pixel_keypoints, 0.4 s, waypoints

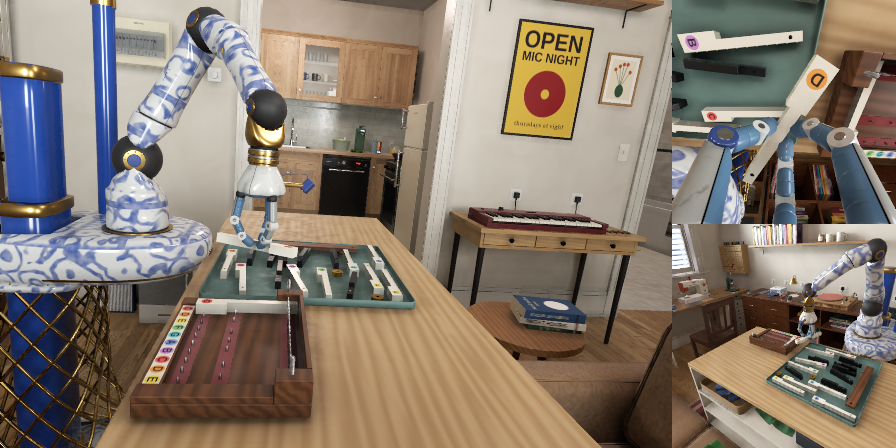R -154 32 865, -10 98 19, -30 15 -94, 14, tips 0 -16 147, 11 9 145, -11 9 145. Base. Camera 1209, 8 -97 -22

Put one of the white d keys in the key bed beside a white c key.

R425436467417527457421530474t500507497i497496498m503496498
